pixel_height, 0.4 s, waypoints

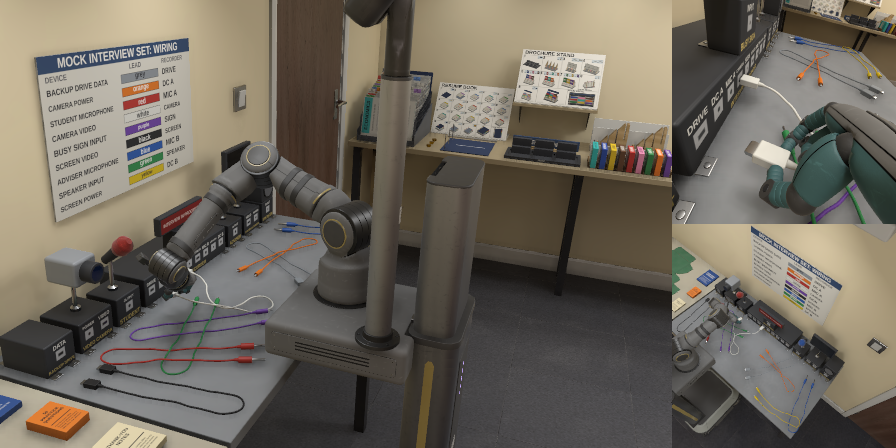R -371 755 1416, -43 85 31, 58 0 81, 8, tips 15 24 91, 15 52 92, 6 38 53. Base. Camera 806, 1 36 93, 100 -4 0

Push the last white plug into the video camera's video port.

R143317045499477499492t501519490i504481488m500500500 B500500500
